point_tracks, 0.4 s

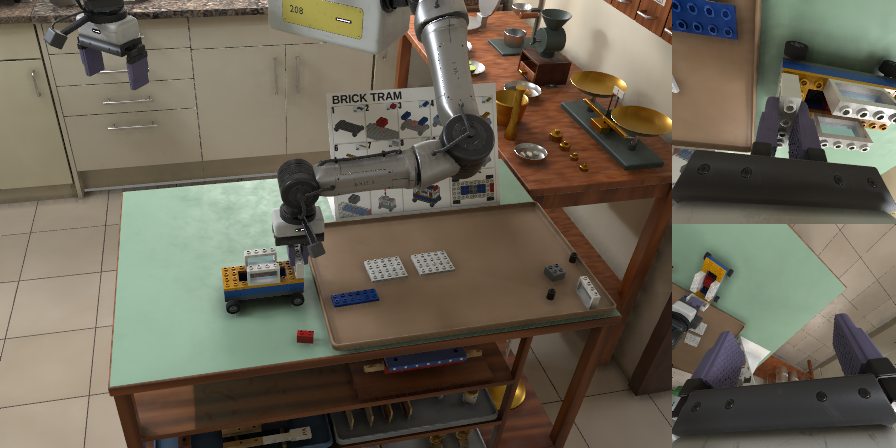R -393 -270 1181, -4 79 61, -88 -31 36, 94. L -77 62 1326, -4 79 62, -98 9 -18, 14. Base. Camera 958, 4 -79 -61
0: (103.5, 5.7, 1.108)
1: (140.1, 79.7, 1.161)
2: (91.5, 64.9, 1.202)
10: (297.0, 206.2, 1.251)
11: (288.3, 254.9, 1.322)
12: (305.2, 253.2, 1.329)
base: (0.000, 0.000, 0.000)

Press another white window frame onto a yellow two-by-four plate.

0: (103.4, 5.6, 1.108)
1: (140.0, 79.7, 1.161)
2: (91.4, 64.8, 1.202)
10: (297.2, 207.4, 1.254)
11: (292.0, 255.6, 1.326)
12: (301.9, 254.6, 1.330)
